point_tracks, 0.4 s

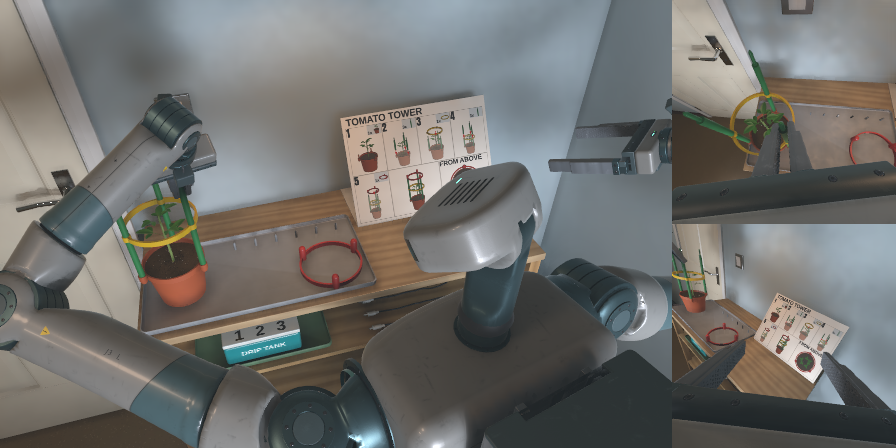R 478 -155 1006, -67 -8 74, 64 -56 52, 128. L -314 -70 997, -24 31 92, 88 -33 34, 12. Base. Camera 881, -5 -77 -63
0: (634.4, 145.5, 0.918)
1: (553.9, 165.5, 0.968)
2: (582.4, 130.5, 1.045)
10: (176.8, 163.6, 0.887)
11: (188.0, 186.2, 1.003)
12: (172.2, 191.2, 0.992)
base: (0.000, 0.000, 0.000)

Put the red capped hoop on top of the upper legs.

0: (634.2, 145.5, 0.918)
1: (553.8, 165.6, 0.968)
2: (582.3, 130.5, 1.045)
10: (175.9, 161.7, 0.885)
11: (190.0, 183.8, 1.003)
12: (168.8, 190.5, 0.988)
